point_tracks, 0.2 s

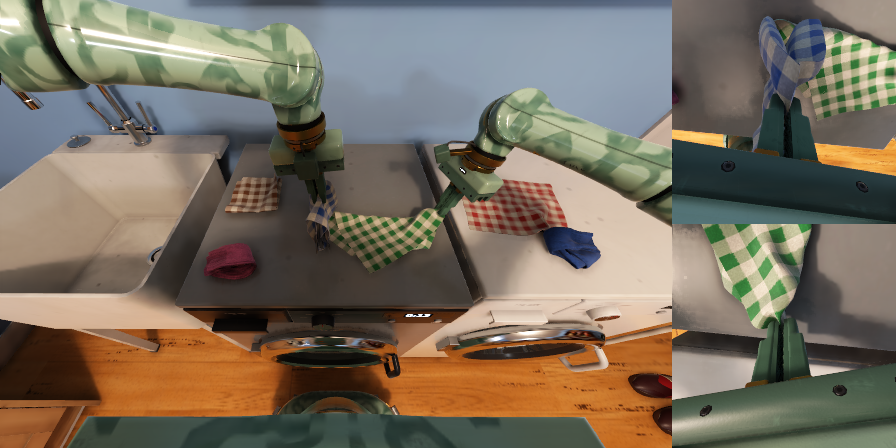R 247 -36 519, -20 65 73, -31 -75 59, 3. L -33 -54 433, 11 62 77, 99 -7 -9, 4. Base. Head 0 52. Camera 1297, 0 -62 -78
0: (475.4, 163.5, 0.432)
1: (444.2, 210.8, 0.513)
2: (438.5, 203.9, 0.526)
10: (304.4, 138.2, 0.340)
11: (324.0, 194.6, 0.432)
12: (312.0, 195.5, 0.434)
base: (0.000, 0.000, 0.000)
head: (0.001, 0.902)

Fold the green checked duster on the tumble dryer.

0: (473.8, 164.0, 0.432)
1: (442.9, 211.2, 0.513)
2: (437.2, 204.2, 0.526)
10: (296.4, 142.7, 0.347)
11: (318.1, 197.1, 0.438)
12: (308.1, 198.1, 0.440)
head: (0.004, 0.902)
